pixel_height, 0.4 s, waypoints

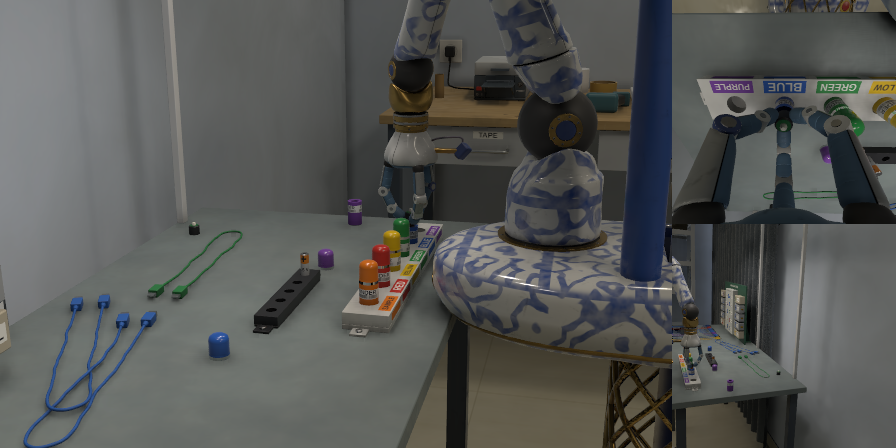R 123 411 1485, 1 100 2, -72 2 -70, 16, tips 0 -16 146, 13 8 146, -14 8 146. Base. Camera 489, -1 28 96, 100 2 0

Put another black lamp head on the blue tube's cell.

R410217069499499500485t500509496i488493493m511494494 B500500500
